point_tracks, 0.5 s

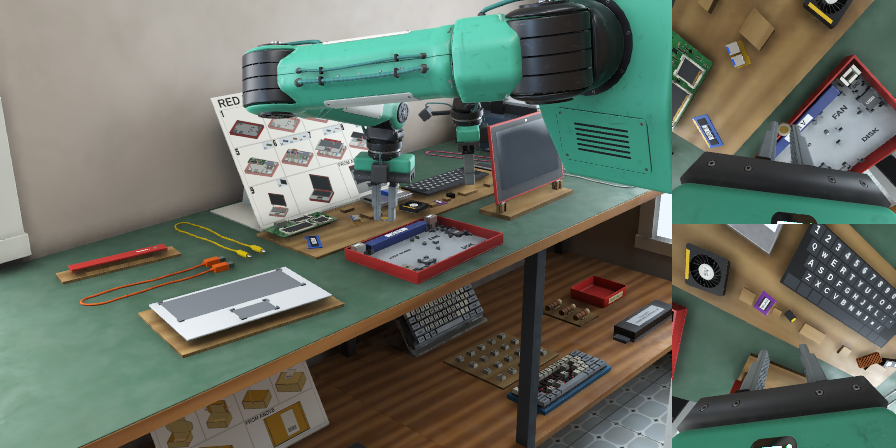R 298 -109 1804, 10 92 38, 12 -39 91, 45. L 97 -20 1605, 2 94 34, 96 7 -28, 18. Base. Camera 582, -3 -94 -34
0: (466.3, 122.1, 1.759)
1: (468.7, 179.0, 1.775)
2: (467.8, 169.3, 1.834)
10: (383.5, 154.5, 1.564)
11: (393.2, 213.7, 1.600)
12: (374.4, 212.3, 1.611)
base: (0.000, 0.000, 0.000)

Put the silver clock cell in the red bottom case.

0: (489.9, 112.1, 1.858)
1: (486.9, 166.2, 1.873)
2: (492.8, 158.3, 1.928)
10: (416.6, 172.3, 1.476)
11: (424.9, 234.5, 1.512)
12: (407.5, 233.3, 1.521)
